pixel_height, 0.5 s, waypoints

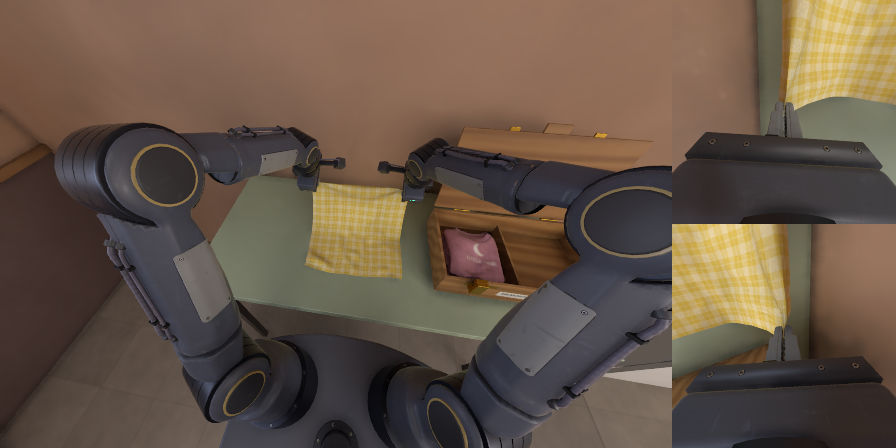R 213 478 503, 8 87 49, 14 -50 86, 2. L -64 478 548, 8 87 49, -14 50 -85, 2. Base. Camera 651, 0 79 62, 100 0 0

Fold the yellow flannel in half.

R402189145500500500498 L318180145500500500503 B500500500
